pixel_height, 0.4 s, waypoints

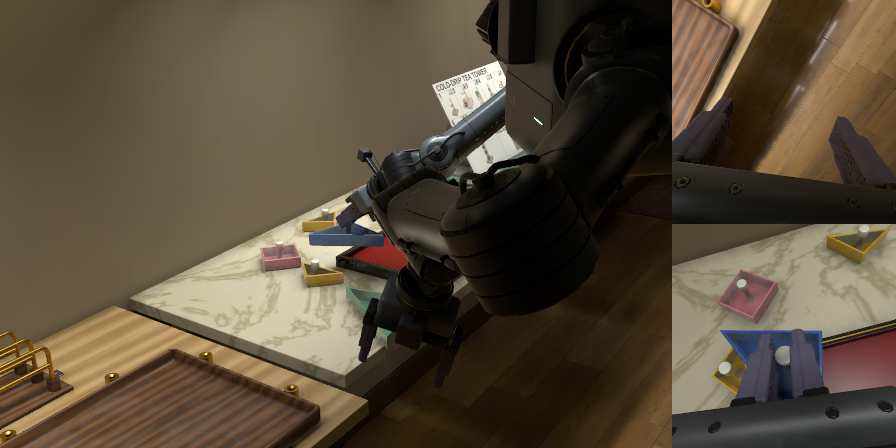R -5 645 1707, -56 64 52, 68 0 73, 17. L 64 571 964, -17 93 34, 93 26 -25, 94. Base. Camera 770, -2 36 93, 100 4 0

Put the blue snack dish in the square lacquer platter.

R388211126500551500483 L402360199500500500500 B500500500
